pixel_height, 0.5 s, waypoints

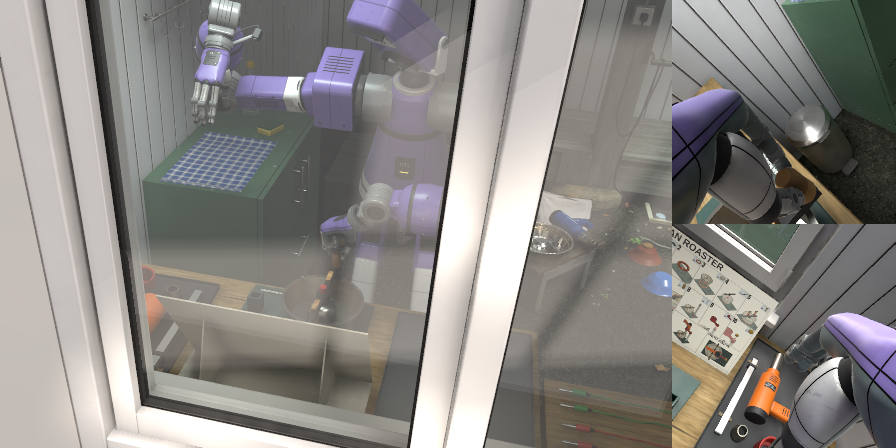R -246 610 1503, 0 100 0, -22 0 -98, 96, tips 15 -12 123, 21 106 124, 4 106 125, -13 107 122. L 45 948 1431, -3 100 1, 84 3 -54, 7, tips 16 -32 124, 16 -64 125, 7 -45 62, -10 -43 55. Base. Camera 1087, 2 51 86, 100 -5 0

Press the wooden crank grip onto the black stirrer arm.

R217110477500500500500 L335254136500497500493t505463482i507536481m500501500r500500500 B500500500
